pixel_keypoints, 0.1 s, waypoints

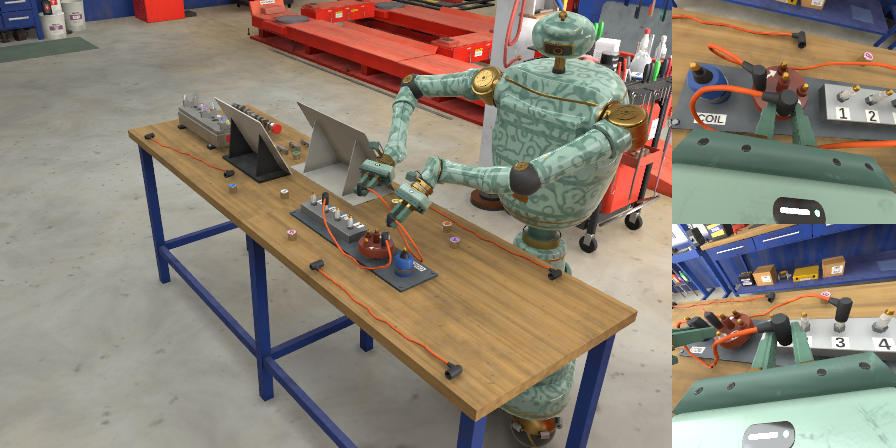R 81 -107 2078, -58 66 -48, -79 -29 55, 21. L 169 -6 1948, -66 75 -2, -49 -41 77, 21. Base. Camera 1038, 0 -88 -48

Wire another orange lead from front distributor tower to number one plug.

R544414500526451503522448497 L577461503549504499553508507 B500501500
